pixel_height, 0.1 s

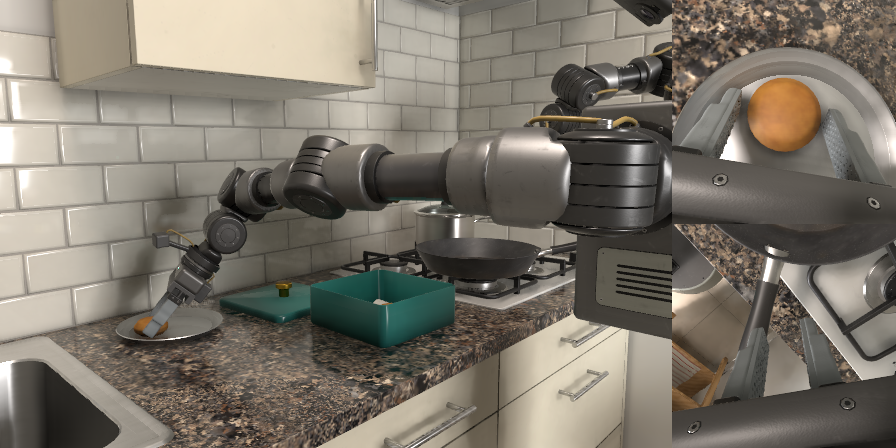R 504 148 1218, 0 100 0, -31 0 95, 28. L -336 299 943, -62 77 -16, -25 0 97, 69. Camera 324, 0 13 99, 100 2 0

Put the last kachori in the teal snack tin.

R558212176500500500500 L152322023500500500499
